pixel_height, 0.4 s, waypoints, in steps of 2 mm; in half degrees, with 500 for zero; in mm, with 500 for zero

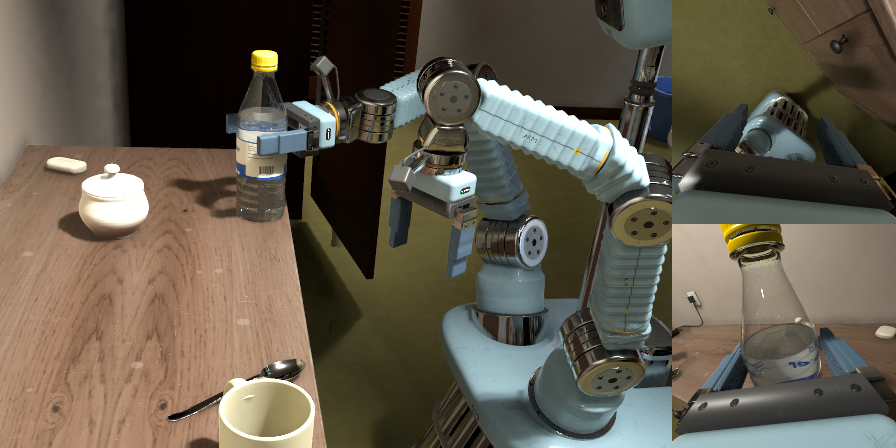R -102 392 1119, -85 1 -53, -53 0 85, 94. L 155 485 952, 0 100 0, -67 0 75, 94. Camera 1398, 3 43 90, 100 -7 0

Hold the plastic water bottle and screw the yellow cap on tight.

R289119509500500500500 L426251457500500500500
